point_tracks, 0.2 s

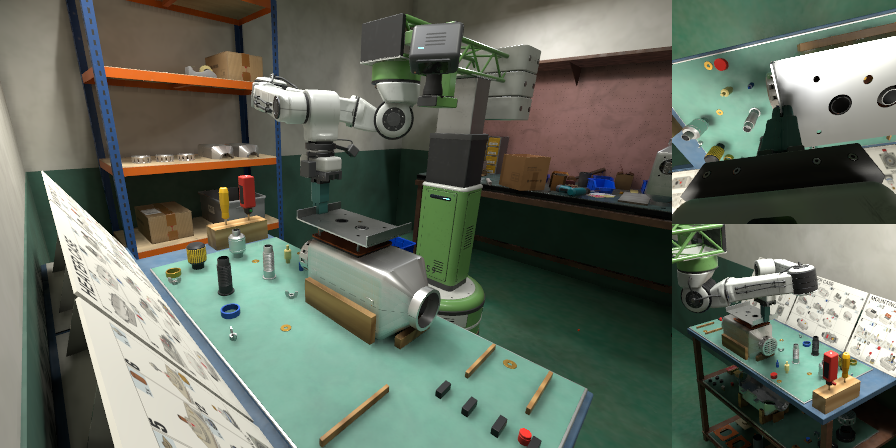R -38 -38 768, -2 95 31, 67 24 -70, 3. Base. Camera 407, 2 -95 -30
0: (319.5, 156.1, 0.731)
1: (316.3, 206.0, 0.776)
2: (322.3, 208.0, 0.760)
base: (0.000, 0.000, 0.000)

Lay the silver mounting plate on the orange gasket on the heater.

0: (319.2, 159.6, 0.734)
1: (316.6, 209.4, 0.777)
2: (322.0, 211.2, 0.763)
